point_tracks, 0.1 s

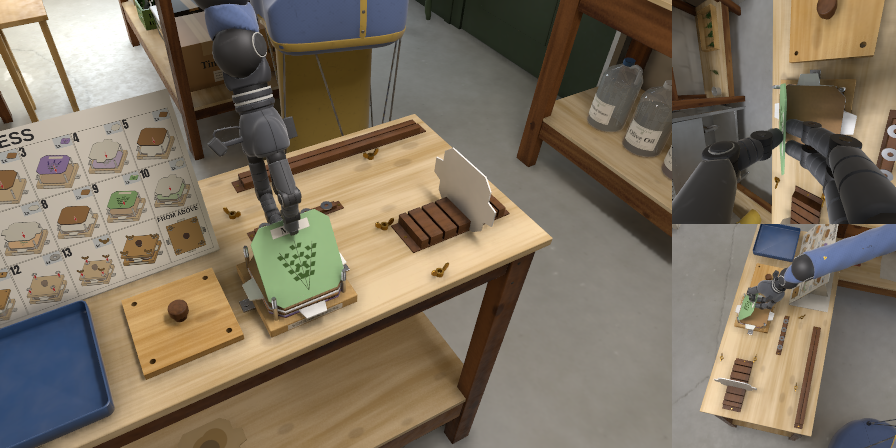R -76 -7 881, 24 93 28, -36 -18 91, 1, tips 0 -13 177, 15 11 178, -15 12 178. Base. Camera 1626, 0 -71 -70
0: (266.0, 145.2, 0.848)
1: (288.9, 219.8, 0.872)
2: (285.0, 217.5, 0.891)
3: (0.000, -0.013, 0.177)
4: (0.015, 0.011, 0.178)
5: (-0.015, 0.012, 0.178)
base: (0.000, 0.000, 0.000)

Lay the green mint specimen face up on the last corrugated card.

0: (266.1, 145.4, 0.848)
1: (290.1, 220.7, 0.866)
2: (284.1, 217.1, 0.897)
3: (0.000, -0.021, 0.177)
4: (0.015, 0.019, 0.178)
5: (-0.015, 0.019, 0.178)
